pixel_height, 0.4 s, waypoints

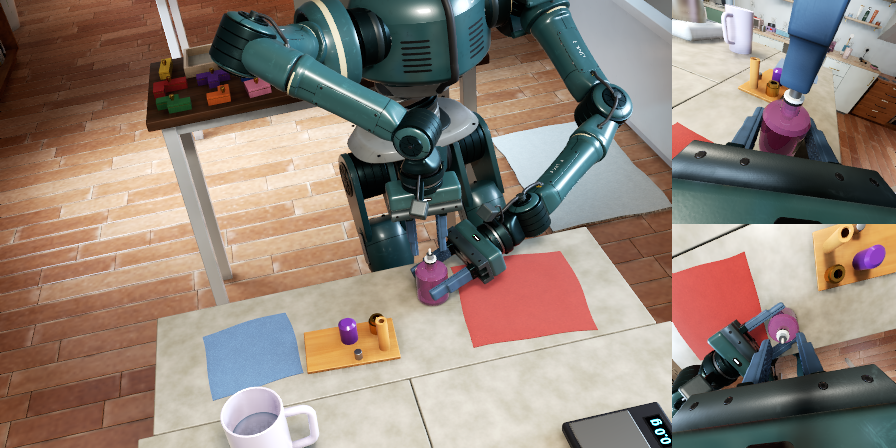R 45 788 970, 1 100 0, -100 1 -10, 34. L 39 865 966, -88 26 -39, -41 0 91, 54. Base. Camera 904, -8 60 80, 99 13 0

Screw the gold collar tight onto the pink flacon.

R404255120500528500505 L427280038500500500490 B500500500
